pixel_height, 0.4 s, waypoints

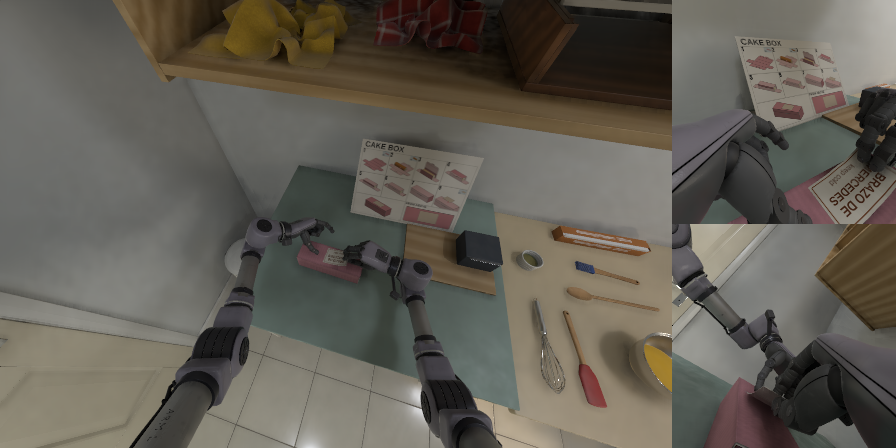R 39 691 307, -73 62 28, -55 -78 28, 0, tips 16 41 122, 21 55 124, 5 56 124, -12 41 57, -27 39 52. L -46 699 381, 59 78 -20, -51 16 -85, 52, tips 15 -1 124, 25 -92 125, 5 -44 74, -11 -40 66, -27 -37 60. Base. Head 0 57. Camera 787, 0 84 54, 100 0 0

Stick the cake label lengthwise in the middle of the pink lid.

R344254117t500501499i500498500m500499500r500501499l500501498 L322240086500500500503t497503499i500500500m500500500r500500500l500500500 B500500500 E500500
